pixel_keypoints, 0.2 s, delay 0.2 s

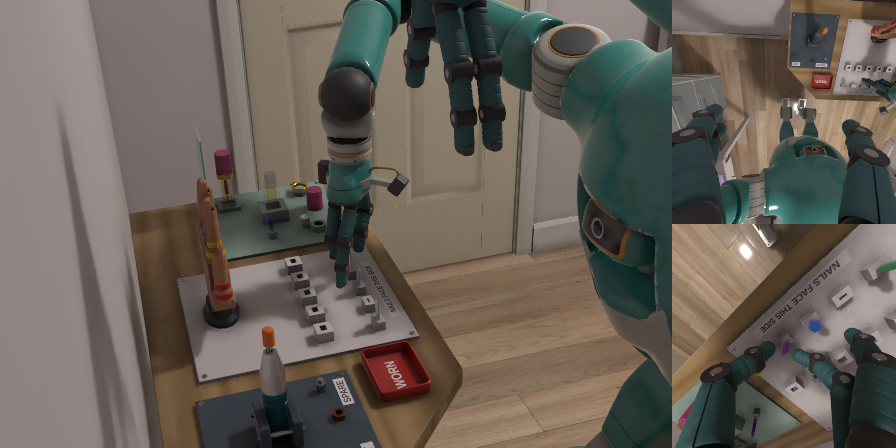R 25 36 1269, 5 87 50, -39 47 -79, 46, tips 0 -18 145, 12 74 147, -12 17 146. L 90 -103 741, 5 87 49, -25 -46 85, 126, tips 0 75 145, 12 -74 147, -12 -74 147. Base. Camera 1484, -5 -87 -49

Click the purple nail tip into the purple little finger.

R513424500524521497509550503t500507499i500500500m500494499 B500500500
